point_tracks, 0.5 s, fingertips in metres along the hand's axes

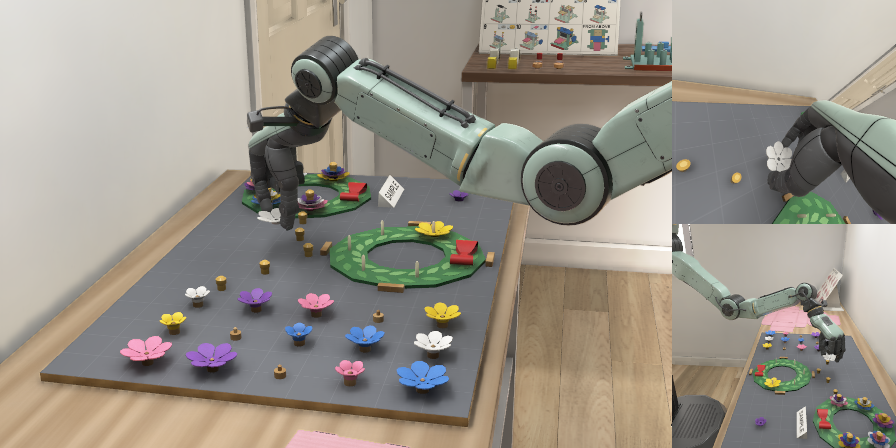R -88 -21 1380, 0 93 37, -48 -33 81, 30, tips 19 22 148, 20 89 150, 8 53 88, -14 49 78. Camera 550, -3 -94 -35
0: (272.6, 130.2, 1.335)
1: (282.4, 214.3, 1.360)
2: (267.9, 203.7, 1.400)
3 thumb: (0.019, 0.022, 0.148)
4 index: (0.020, 0.089, 0.150)
5 middle: (0.008, 0.053, 0.088)
6 ring: (-0.014, 0.049, 0.078)

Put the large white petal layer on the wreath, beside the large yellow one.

0: (345.1, 121.2, 1.377)
1: (349.3, 203.4, 1.400)
2: (344.4, 192.5, 1.444)
3 thumb: (0.019, 0.023, 0.148)
4 index: (0.019, 0.088, 0.150)
